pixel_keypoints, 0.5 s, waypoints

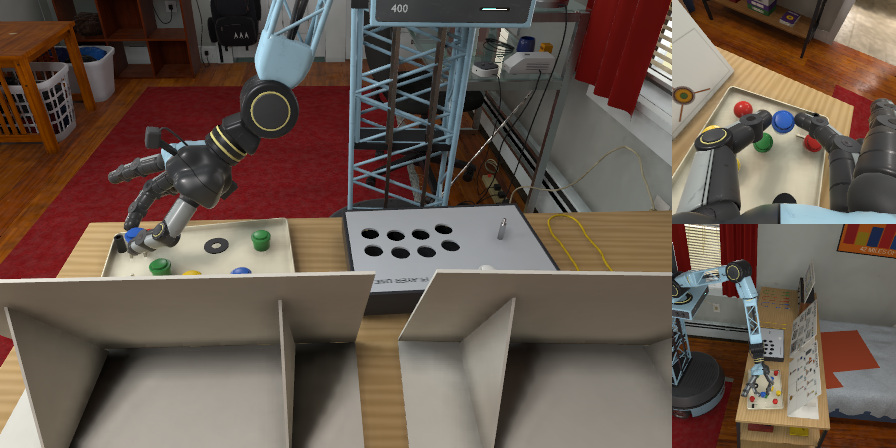R -303 9 755, -74 65 15, -40 -61 68, 29, tips 0 -28 176, 30 115 165, 0 24 178, -30 115 165. Camera 537, 0 -81 -59

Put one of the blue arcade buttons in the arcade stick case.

R423382499379484480367467461t500503499i500496503m500495499r500495503
